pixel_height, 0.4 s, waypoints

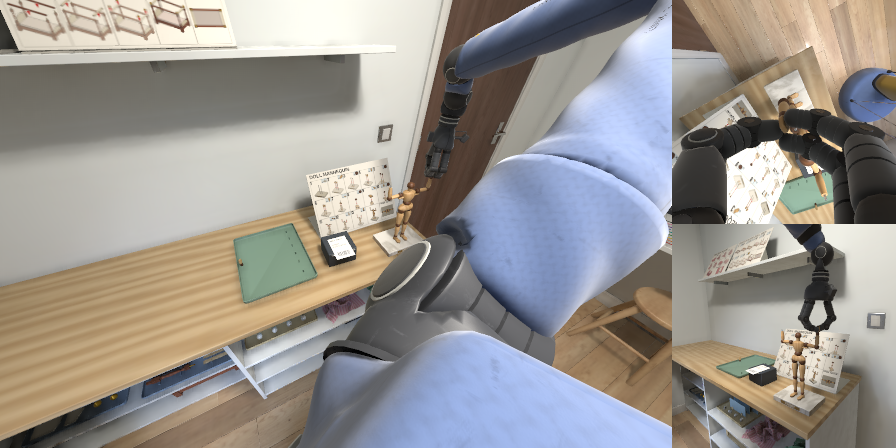R 355 407 772, -7 100 -3, -9 -4 -99, 0, tips 0 -12 159, 15 9 160, -15 5 159. Base. Head -56 40. Camera 725, 0 64 76, 100 0 0

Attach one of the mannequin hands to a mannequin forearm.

R429174317501500500509t500494500i500507500m500509500 E501500
